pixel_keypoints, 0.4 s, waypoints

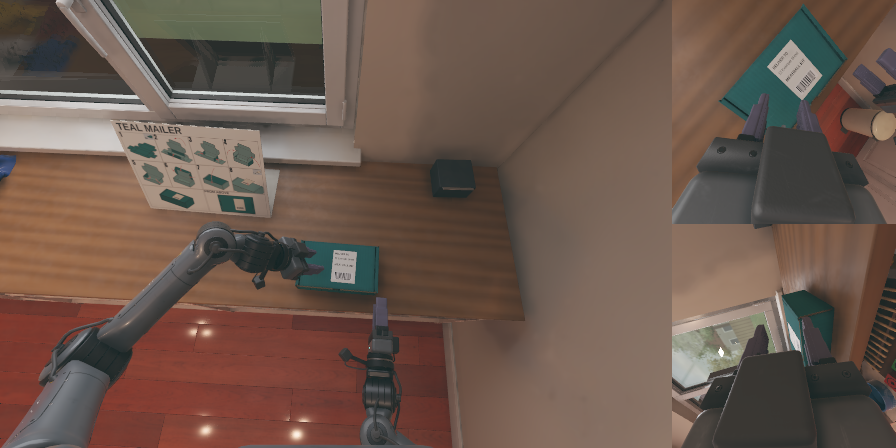R 119 222 749, 9 -83 55, -1 55 84, 50. L -60 103 753, 55 20 81, 43 77 -47, 42. Base. Head 0 69. Camera 1615, 0 -36 -93

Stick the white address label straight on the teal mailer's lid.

R572700457572619458567630462 L412531485454555478445523485 B500500500 E501500
